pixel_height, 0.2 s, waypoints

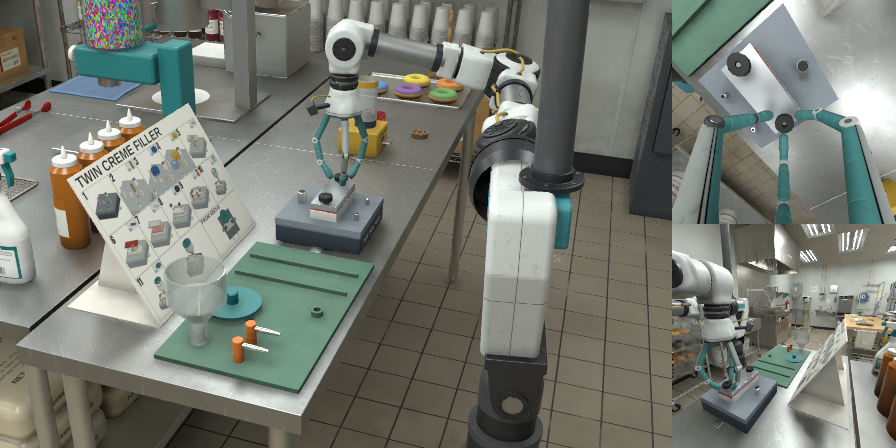R 29 700 1578, 0 100 0, -10 0 100, 37, tips 0 -25 200, 22 13 199, -22 12 199. Base. Camera 808, 1 46 89, 100 -2 0

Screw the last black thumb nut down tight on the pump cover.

R340175108500374500497t500503500i498499500m502499501 B500500500
